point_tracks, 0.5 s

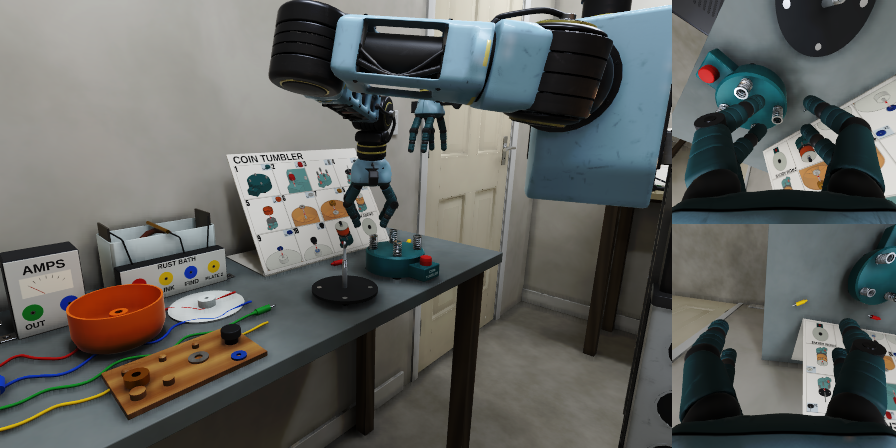R 256 -214 1094, 1 97 23, -61 19 -77, 112, tips 19 -66 131, 19 66 131, -19 66 131, -19 -66 131. L 74 -13 855, 1 92 39, -100 0 4, 39, tips 18 28 131, 19 -28 131, -19 -28 131, -19 28 131. Base. Camera 321, -1 -97 -23
0: (429.2, 100.7, 1.066)
1: (436.9, 145.0, 1.144)
2: (416.4, 146.7, 1.043)
3: (0.019, -0.066, 0.131)
4: (0.019, 0.066, 0.131)
5: (-0.019, 0.066, 0.131)
6: (-0.019, -0.066, 0.131)
10: (370.2, 162.8, 0.808)
11: (355.4, 217.0, 0.856)
12: (382.6, 217.1, 0.853)
13: (0.018, 0.028, 0.131)
14: (0.019, -0.028, 0.131)
15: (-0.019, -0.028, 0.131)
16: (-0.019, 0.028, 0.131)
base: (0.000, 0.000, 0.000)

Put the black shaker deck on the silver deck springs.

0: (429.1, 100.5, 1.065)
1: (436.9, 144.8, 1.144)
2: (416.3, 146.6, 1.043)
10: (343.4, 165.2, 0.732)
11: (328.5, 227.9, 0.761)
12: (359.1, 227.8, 0.759)
